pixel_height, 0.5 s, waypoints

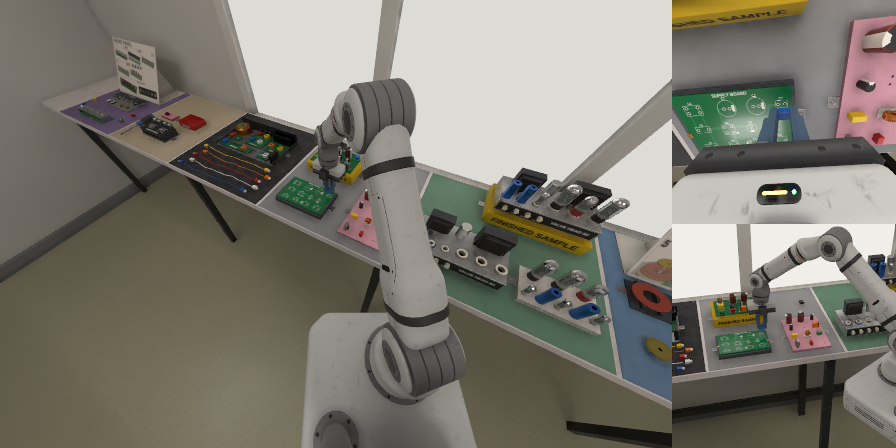R -25 615 637, 0 100 0, 87 0 -49, 16. Base. Head 0 53. Camera 682, 0 80 60, 100 0 0

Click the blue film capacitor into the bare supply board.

R328189058501500500484 B500500500
